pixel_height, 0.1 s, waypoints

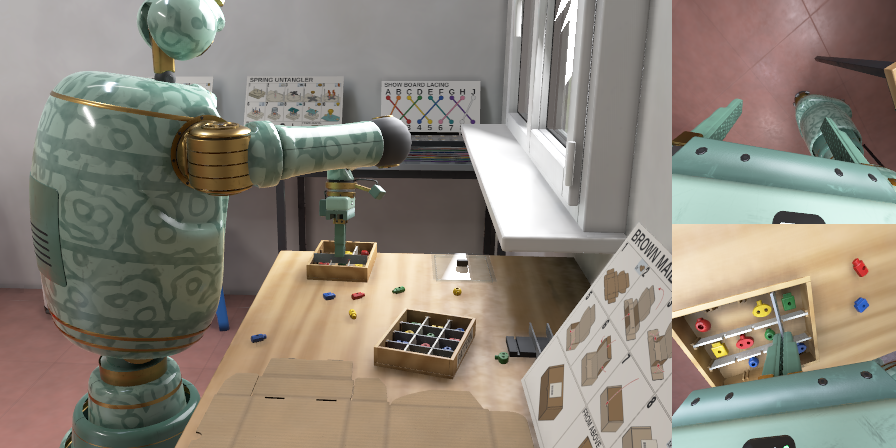R 3 524 1529, -3 98 -20, -16 -20 -97, 2. L -340 442 1812, 0 100 0, 57 0 -82, 110. Base. Camera 574, 0 29 96, 100 1 0

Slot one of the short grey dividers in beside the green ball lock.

R339251049500500500498 L202185132 B500500500
